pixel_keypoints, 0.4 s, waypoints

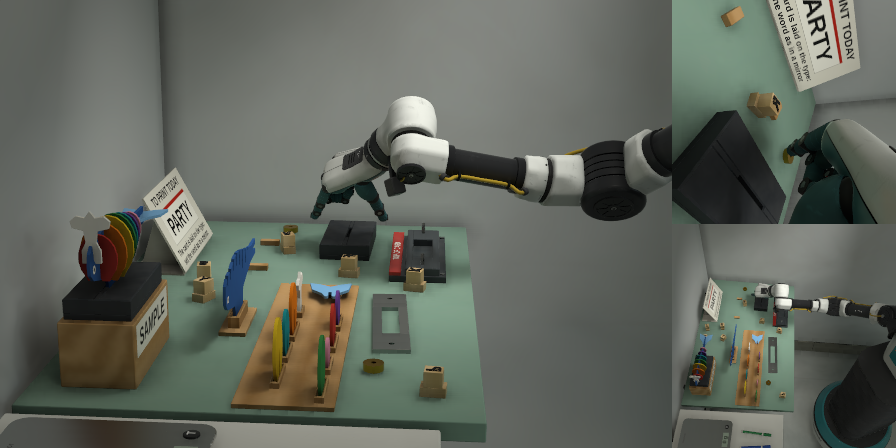R 20 -17 1846, 6 64 77, -99 -4 10, 69, tips 15 -10 124, 16 103 125, 6 44 75, -10 40 66, -21 39 60. Base. Camera 1326, 0 -96 -26

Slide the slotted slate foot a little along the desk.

R507445506538519505485516505t500500500i500502500m500500500r500501499l501500498 B500500500
